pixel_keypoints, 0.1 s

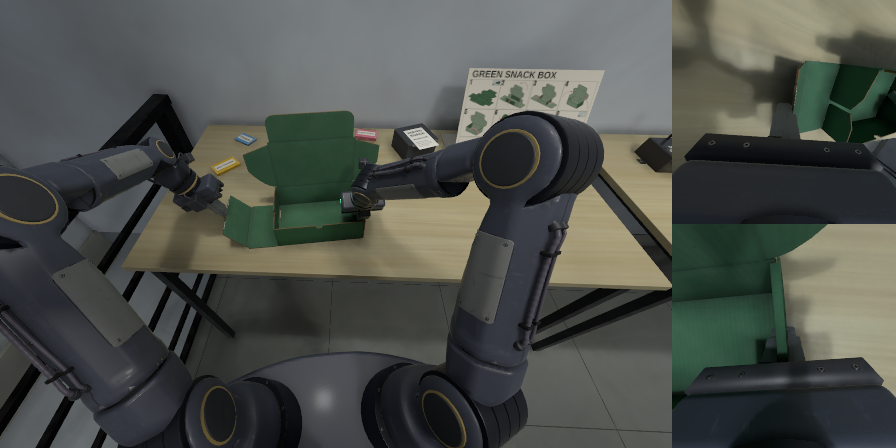R 63 -39 783, -5 21 98, 99 -9 7, 10. L -307 -30 732, 38 49 78, 91 -33 -24, 0. Base. Head -5 52. Camera 615, 0 -62 -79

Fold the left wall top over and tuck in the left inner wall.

R526468518516484517523482516 L361442472402473481394478485 B500500500
